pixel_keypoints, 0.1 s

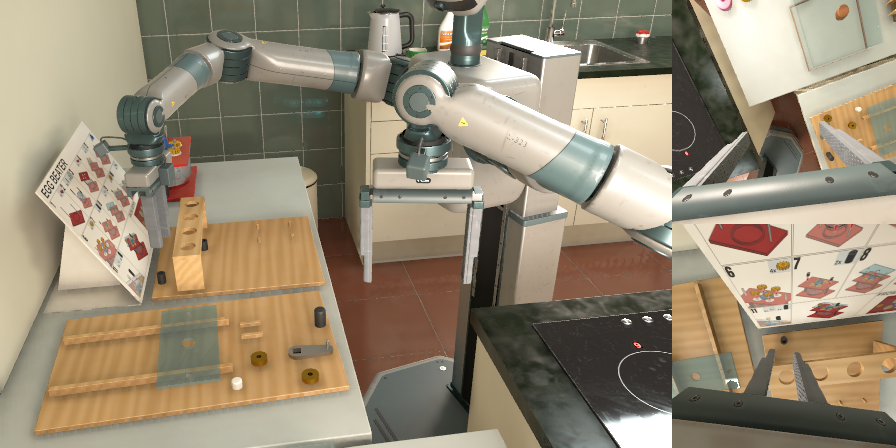R -361 26 1326, 1 89 46, 12 -46 88, 34. L 115 68 918, 1 89 46, -100 -1 5, 128. Base. Camera 743, -1 -89 -46

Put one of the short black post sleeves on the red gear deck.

R314442503 B500500500
